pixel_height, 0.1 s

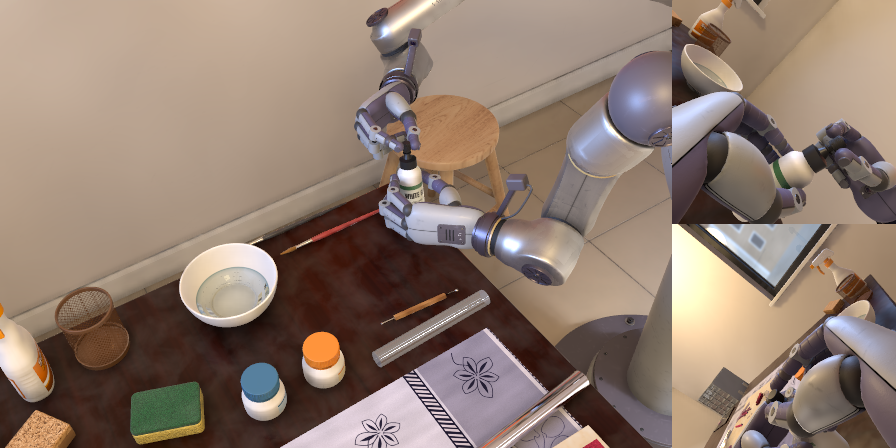R 51 717 864, 39 3 -92, -92 -2 -39, 0, tips 17 37 137, 24 65 138, 6 37 99, -11 31 88. L 59 773 842, -28 15 95, 96 0 28, 30, tips 16 -27 137, 24 -73 138, 5 -74 137, -14 -74 133. Camera 901, -5 71 70, 100 7 0

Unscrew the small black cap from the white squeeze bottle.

R403144185500500500501t500510497i499492497m500500500r500500500 L409181129500500500485t502468489i499519494m500508497r500507498
